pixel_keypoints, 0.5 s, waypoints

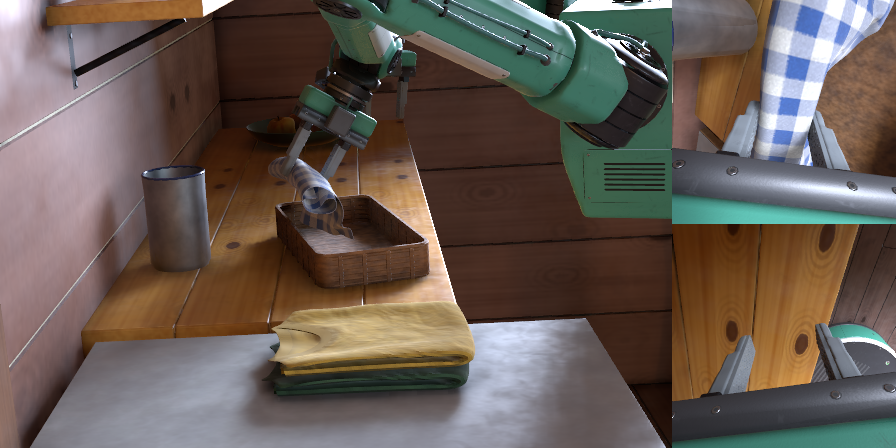R 95 -222 2226, -4 97 25, 95 -5 32, 60. L -47 -71 1638, -47 88 9, 85 42 32, 45. Base. Camera 1261, -6 -97 -25

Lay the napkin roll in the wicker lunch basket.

R549242500 L515371510509493513473479515 B500500500
